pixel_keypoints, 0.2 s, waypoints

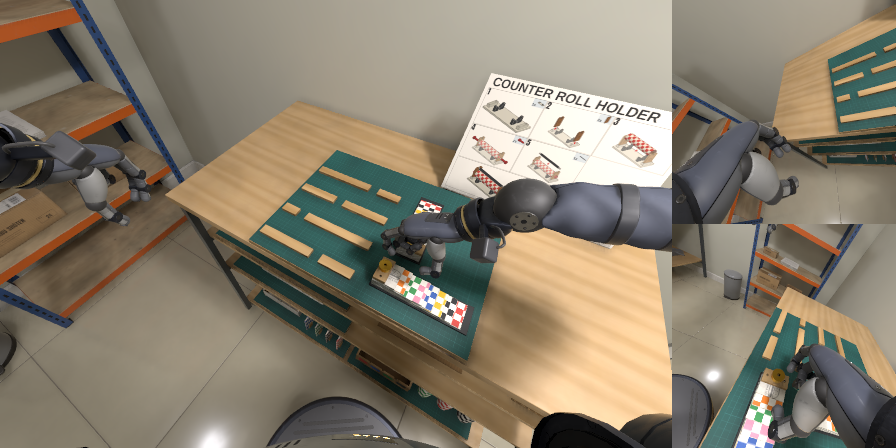R 134 76 528, -15 74 65, -80 -48 36, 34, tips 15 13 110, 15 80 111, 7 43 74, -10 40 66, -21 39 60. L -325 -29 435, -1 63 78, -3 78 -63, 36, tips 15 -21 124, 23 -72 126, 7 -72 125, -10 -41 66, -22 -39 60. Base. Head -3 51. Camera 559, 0 -63 -78

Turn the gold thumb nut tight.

R606502487596578499571562489t500500500i500500500m500500500r500500499l500500500 L328401556356507549368472539t500500500i500500500m500500500r500500501l500500500 B501500500
